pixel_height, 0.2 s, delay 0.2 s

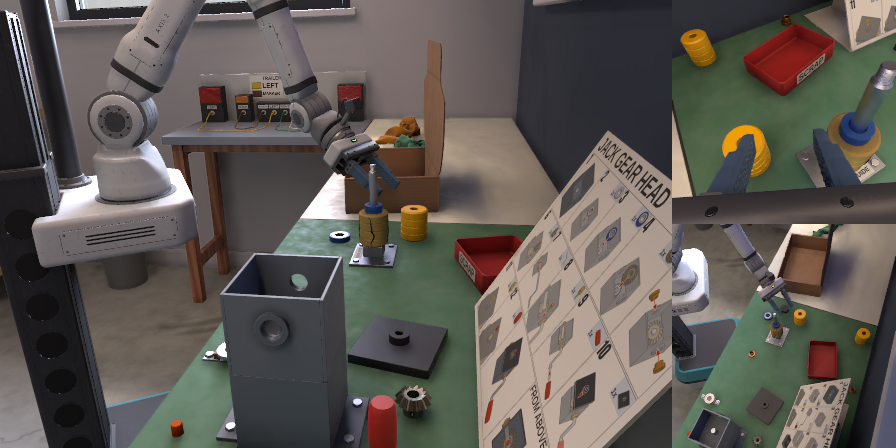R 84 303 1042, 64 59 -49, -61 0 -79, 52. Camera 421, -1 34 94, 100 4 0

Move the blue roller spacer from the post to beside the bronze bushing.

R367192123500510500500
